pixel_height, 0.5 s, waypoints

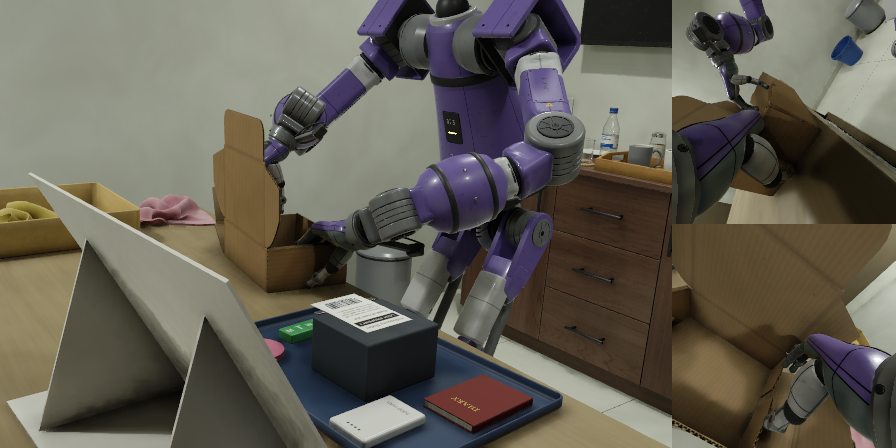R -140 329 1369, 3 100 0, -89 2 -45, 74, tips 15 2 125, 21 91 125, 4 91 125, -12 92 121. L -30 398 1164, -53 85 2, 38 26 -88, 9, tips 16 -37 123, 21 -61 124, 4 -61 124, -12 -61 122. Base. Camera 417, 1 25 97, 100 -4 0

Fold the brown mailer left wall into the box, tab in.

R257211083502500499499t500500500i500498500m500499500r500500500 L306285005497501507491t500496499i500499500m500500500r499501499 B500500500
